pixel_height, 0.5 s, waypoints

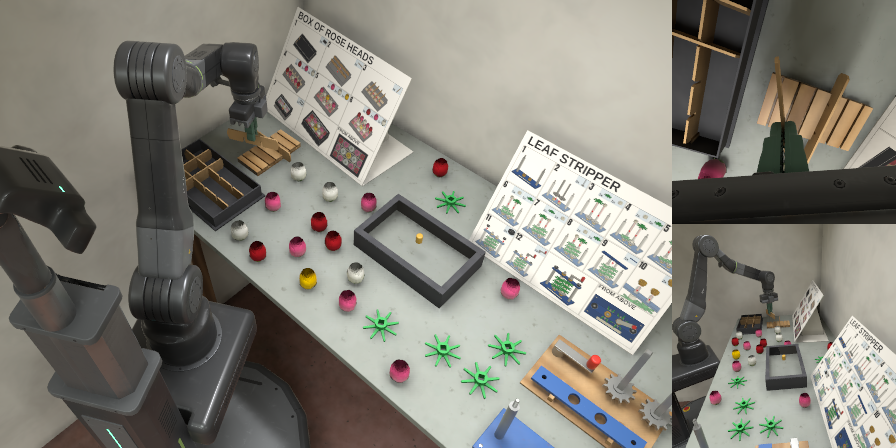R -216 1050 1172, 0 100 0, 34 0 94, 2. Base. Camera 1151, 0 77 64, 100 0 0

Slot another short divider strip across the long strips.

R221153102500421500498
